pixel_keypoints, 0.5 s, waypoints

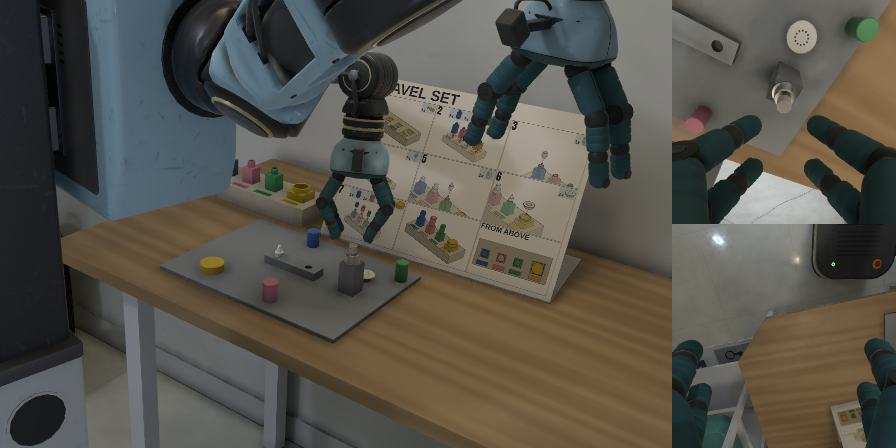R 188 -69 706, -6 91 41, -68 -33 65, 112, tips 19 -66 131, 19 66 131, -19 66 131, -19 -66 131. L 26 7 1142, -9 97 22, 99 11 -10, 31, tips 19 24 131, 19 -24 131, -19 -24 131, -19 24 131. Base. Camera 1350, 6 -91 -41

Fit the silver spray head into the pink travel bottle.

R730182500772416500648357500 L523406509534530508497523509i500500500m500500500r500500500
